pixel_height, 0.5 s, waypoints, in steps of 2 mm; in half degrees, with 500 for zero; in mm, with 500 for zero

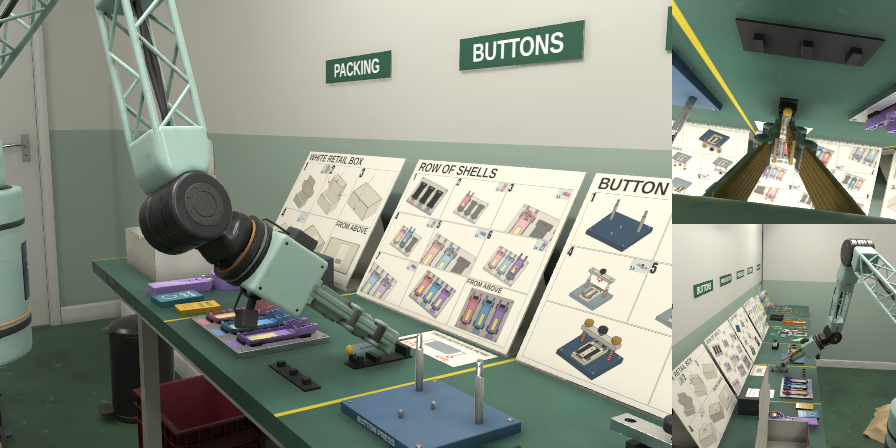R 60 303 958, 71 57 40, -49 0 87, 11. Camera 1142, 0 15 99, 100 0 0

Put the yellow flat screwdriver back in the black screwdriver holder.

R377339416500501500489
